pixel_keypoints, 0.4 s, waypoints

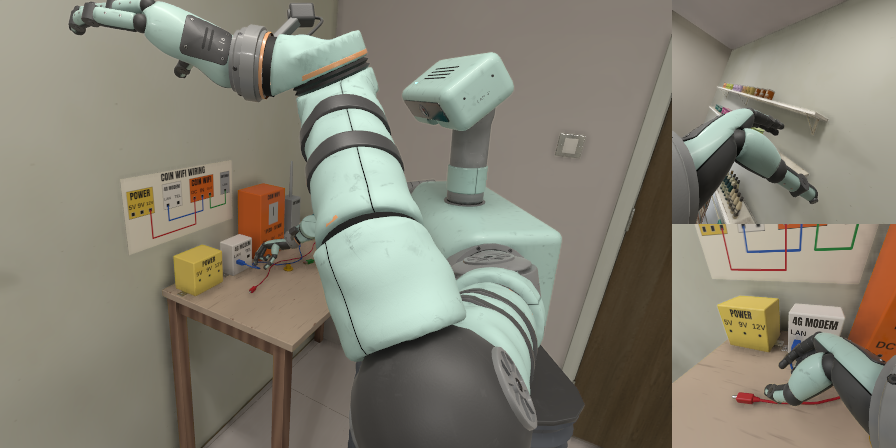R -247 134 1276, -42 84 -33, -84 -24 48, 16, tips 13 19 104, 13 60 105, 5 36 62. L -199 -178 388, -80 -7 59, 58 17 80, 81, tips 13 10 103, 18 -89 104, 3 -89 105. Base. Camera 641, 7 -94 -33

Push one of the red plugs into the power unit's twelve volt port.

R440517503429566502422562496t500499500i500500500m500500500 L374190500 B500500500
